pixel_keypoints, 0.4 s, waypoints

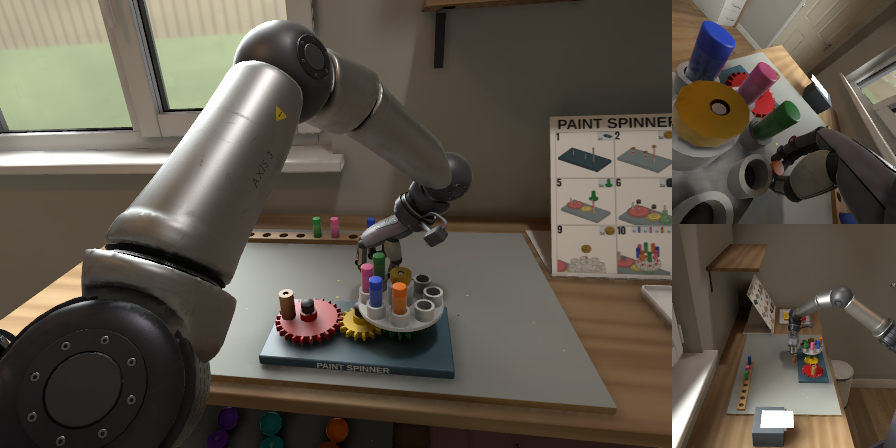R 71 89 668, 6 90 43, -94 -9 32, 12, tips 13 26 105, 21 51 105, 6 50 105, -8 34 51. Base. Camera 435, -6 -90 -43

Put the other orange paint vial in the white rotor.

R542422451549532457537529453t500506498i499497499m500497499r500501498
